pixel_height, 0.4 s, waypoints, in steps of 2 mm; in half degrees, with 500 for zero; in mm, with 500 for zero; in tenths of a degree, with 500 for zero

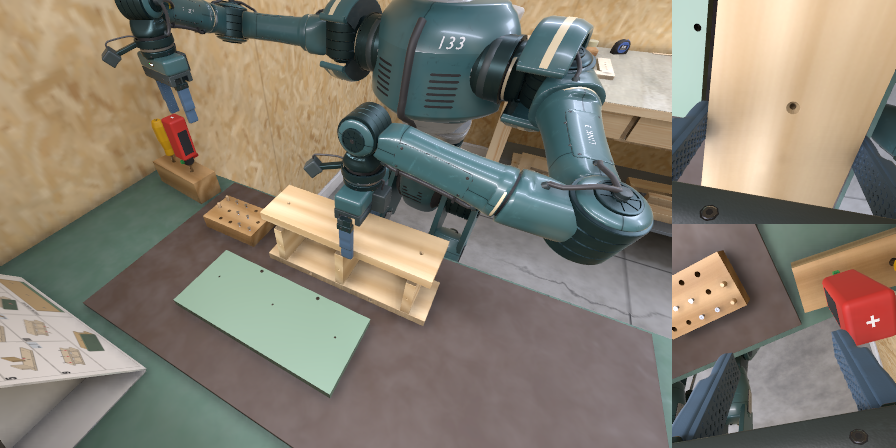R -351 317 696, 2 100 1, -76 1 65, 70. L 39 431 423, 1 100 1, 50 -2 87, 100. Base. Camera 1429, -1 70 72, 100 2 0

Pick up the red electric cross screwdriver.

R162102557500485501500 L360230500500500500486 B500500500
